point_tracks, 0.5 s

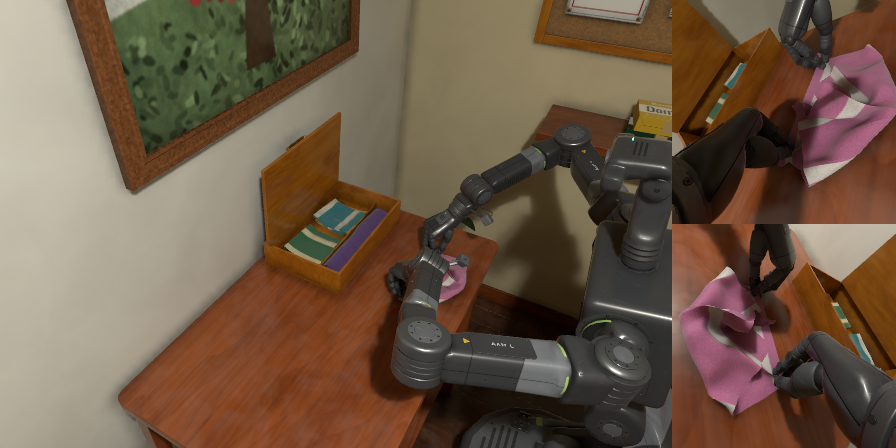R 294 85 1451, -1 78 62, -96 17 -22, 0, tips 14 36 125, 24 48 125, 4 51 126, -12 47 121, -28 49 109. L 198 184 1327, 0 78 62, 29 60 -75, 0, tips 15 -45 125, 23 -51 126, 4 -47 125, -13 -47 122, -28 -49 109. Camera 982, 0 -78 -62
0: (440.1, 219.8, 1.377)
1: (437.6, 251.2, 1.453)
2: (431.4, 252.4, 1.449)
3: (0.014, 0.036, 0.125)
4: (0.024, 0.048, 0.125)
5: (0.004, 0.051, 0.126)
6: (-0.012, 0.047, 0.121)
7: (-0.028, 0.049, 0.109)
10: (412.6, 258.4, 1.252)
11: (409.7, 293.7, 1.319)
12: (406.7, 288.5, 1.334)
13: (0.015, -0.045, 0.125)
14: (0.023, -0.051, 0.126)
15: (0.004, -0.047, 0.125)
16: (-0.013, -0.047, 0.122)
17: (-0.028, -0.049, 0.109)

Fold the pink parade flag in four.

0: (440.0, 219.8, 1.377)
1: (437.5, 251.2, 1.453)
2: (431.3, 252.5, 1.449)
3: (0.018, 0.061, 0.116)
4: (0.020, 0.036, 0.120)
5: (0.005, 0.043, 0.122)
6: (-0.011, 0.045, 0.120)
7: (-0.028, 0.050, 0.109)
10: (412.3, 258.3, 1.252)
11: (409.5, 293.7, 1.319)
12: (406.5, 288.6, 1.334)
13: (0.017, -0.066, 0.116)
14: (0.020, -0.036, 0.120)
15: (0.004, -0.042, 0.123)
17: (-0.028, -0.050, 0.109)
